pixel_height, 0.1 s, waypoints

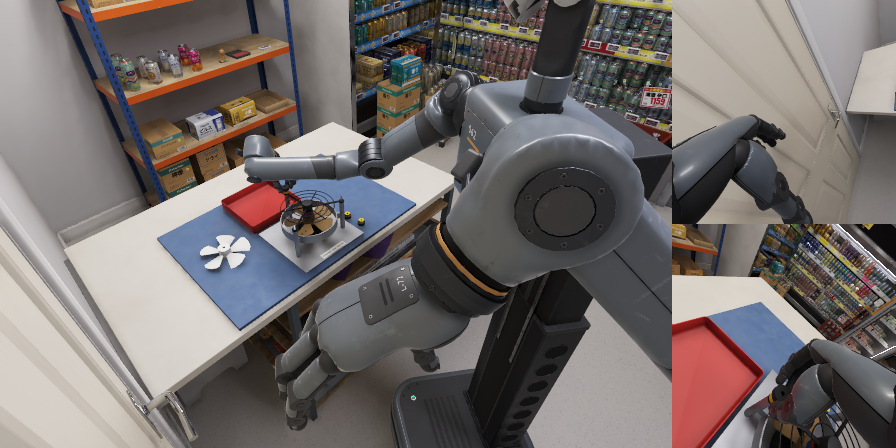R -213 780 1124, -1 100 0, 61 1 79, 22, tips 17 24 124, 25 63 124, 6 62 125, -13 40 67. L 7 331 188, 0 100 0, 99 0 12, 96, tips 17 13 122, 29 -106 123, 6 -107 125, -18 -107 121. Base. Camera 946, -3 65 76, 100 5 0

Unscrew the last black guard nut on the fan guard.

R284184166500476500499t500499500i500496501m500501499r500500499 L361369615 B500500500
